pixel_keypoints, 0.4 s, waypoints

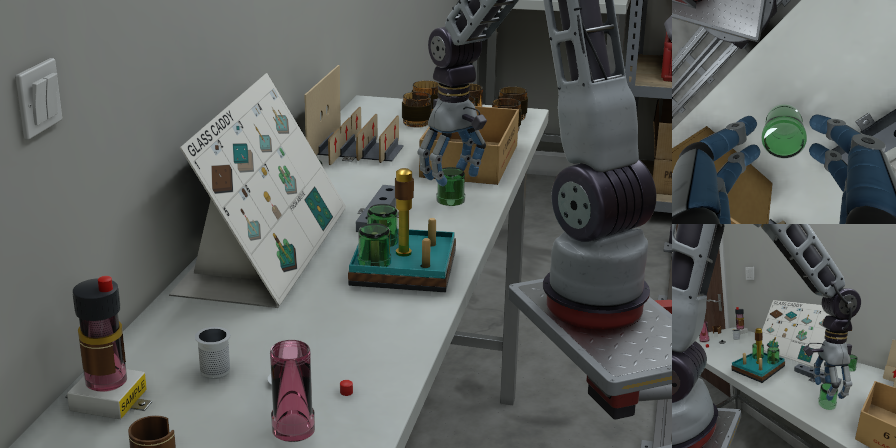R 226 -103 2183, 2 91 41, -83 24 -50, 58, tips 19 -37 147, 18 37 147, -18 38 146, -18 -37 147. Base. Camera 1672, -2 -92 -40

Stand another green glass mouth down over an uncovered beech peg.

R615338501628419501599432502t500503500i500496500m500497500r500503500 B500500500
